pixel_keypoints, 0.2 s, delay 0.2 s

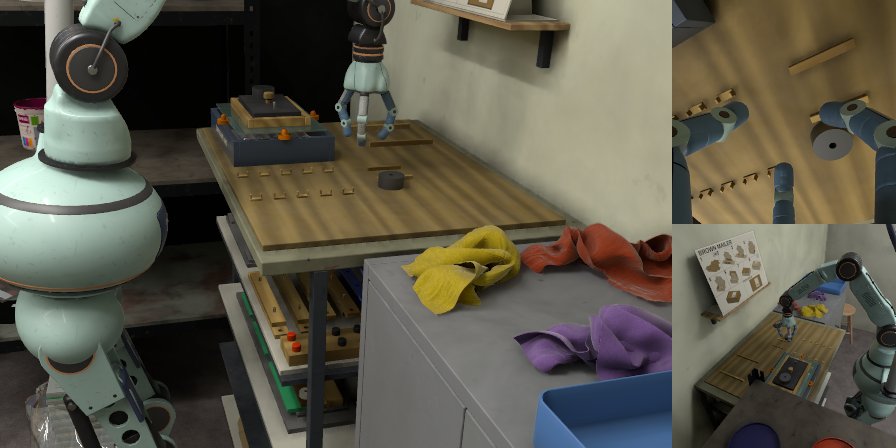R 58 -184 1537, -4 93 37, 79 26 -56, 64, tips 0 -40 147, 35 20 147, -35 20 146. Base. Camera 495, 3 -93 -37

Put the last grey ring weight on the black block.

R558302467537387464572397471i500500500m500500500 B500500500
